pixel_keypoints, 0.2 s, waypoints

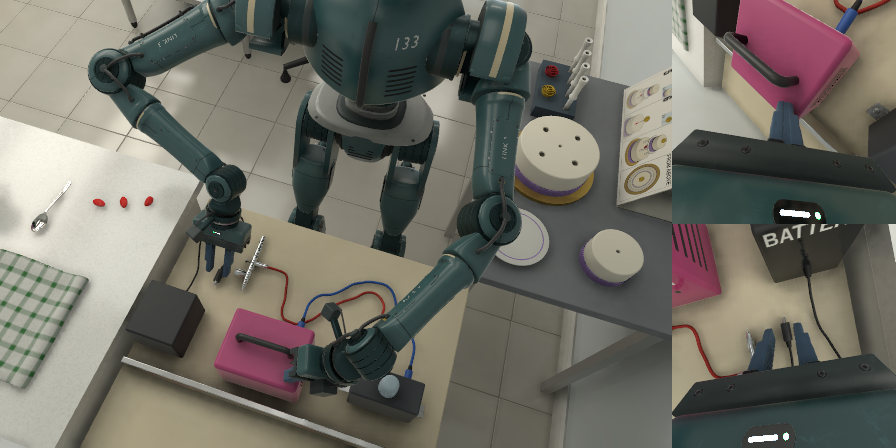R -252 94 1113, -19 83 53, -95 -29 11, 27. L -79 270 922, -63 36 69, 78 33 54, 0. Base. Camera 1071, 4 -48 -88

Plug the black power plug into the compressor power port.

R387497503393571503372561503 L497709504460728505449725502
